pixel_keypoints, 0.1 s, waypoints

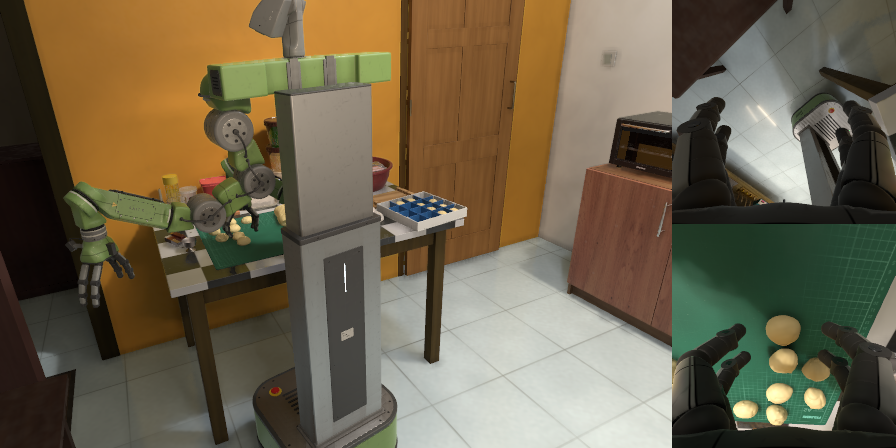R -362 23 1780, 4 92 39, -85 23 -46, 84, tips 19 -50 147, 18 50 147, -18 50 146, -18 -50 146. L -617 172 1255, 4 92 38, 21 -38 90, 126, tips 18 74 147, 18 -74 147, -18 -74 147, -18 74 147. Base. Camera 754, -4 -92 -39

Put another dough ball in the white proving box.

R402468502417507501395515503t500509500i500492500m500491500r500509500 L263533500 B500500500
